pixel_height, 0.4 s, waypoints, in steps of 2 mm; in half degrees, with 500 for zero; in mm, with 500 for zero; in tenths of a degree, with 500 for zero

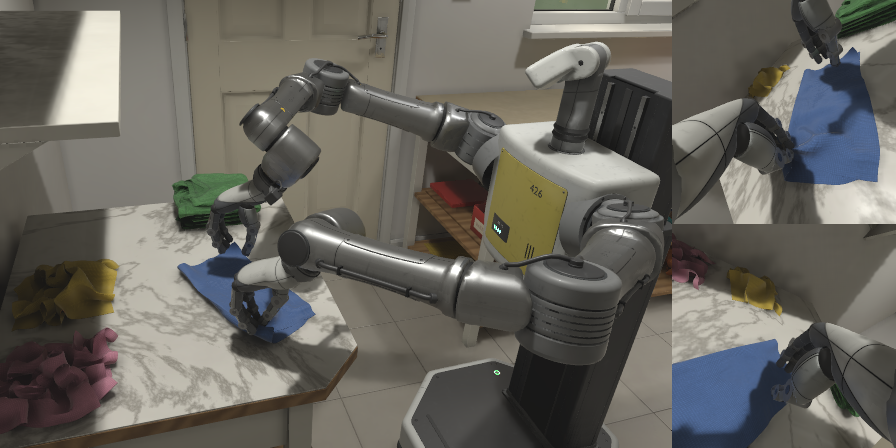R -166 593 961, -2 100 0, -96 -2 27, 29, tips 15 28 134, 25 73 136, 7 73 135, -11 74 131. L -97 623 781, -7 100 2, 97 7 -25, 0, tips 18 -46 133, 25 -59 135, 6 -58 134, -11 -54 132. Base. Camera 1457, 2 49 87, 100 -5 0

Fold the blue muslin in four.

R222251423500509500527t497485500i500515500m500515500r500515500 L259320415t500491496i498508497m500501500r500499500
